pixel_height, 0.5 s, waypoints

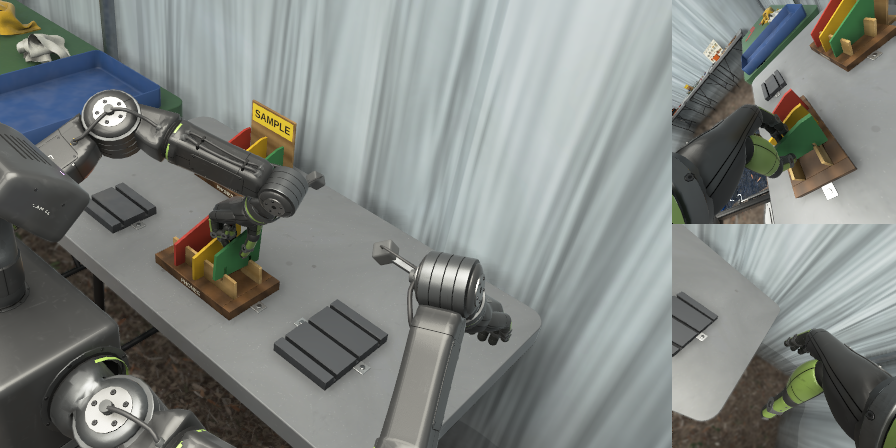R 239 702 677, 0 100 0, 66 0 75, 96, tips 15 -12 123, 21 106 124, 4 106 125, -13 107 122, -28 104 102. L -94 834 1028, -7 100 2, 72 6 -69, 22, tips 15 -28 124, 23 -65 126, 6 -65 125, -10 -40 61, -22 -40 54. Base. Camera 945, 6 60 80, 99 -11 0

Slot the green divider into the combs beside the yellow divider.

R453349243 L233246111498501500501t500501500i500500500m500500500r500500504l501500504 B500500500
